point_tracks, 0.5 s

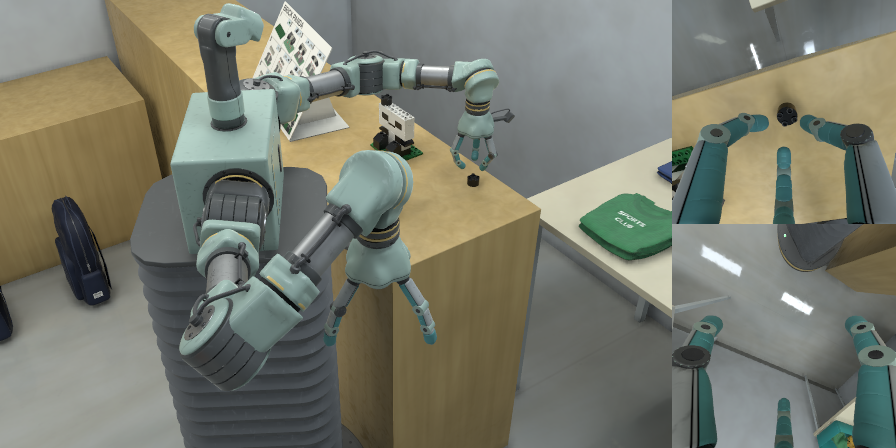R 64 135 1085, 5 80 60, 88 -32 36, 142, tips 0 -82 147, 71 41 147, -71 41 147. L 358 -163 1923, 5 80 60, 70 40 -59, 42, tips 0 29 146, 25 -14 146, -25 -15 147. Base. Camera 2048, -5 -80 -59
0: (376.9, 251.7, 1.014)
1: (329.8, 335.9, 1.057)
2: (424.3, 295.4, 1.114)
3: (0.000, -0.082, 0.147)
4: (0.071, 0.041, 0.147)
5: (-0.071, 0.041, 0.147)
10: (475.4, 119.8, 1.852)
11: (482.1, 164.8, 1.905)
12: (462.8, 156.4, 1.942)
13: (0.000, 0.029, 0.146)
14: (0.025, -0.014, 0.146)
15: (-0.025, -0.015, 0.147)
base: (0.000, 0.000, 0.000)

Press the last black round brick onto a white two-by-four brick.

0: (376.7, 251.2, 1.014)
1: (329.6, 335.5, 1.057)
2: (424.1, 295.1, 1.115)
10: (476.0, 126.7, 1.859)
11: (482.6, 171.7, 1.910)
12: (464.1, 162.8, 1.949)
13: (0.000, 0.029, 0.147)
14: (0.025, -0.014, 0.147)
15: (-0.026, -0.015, 0.147)
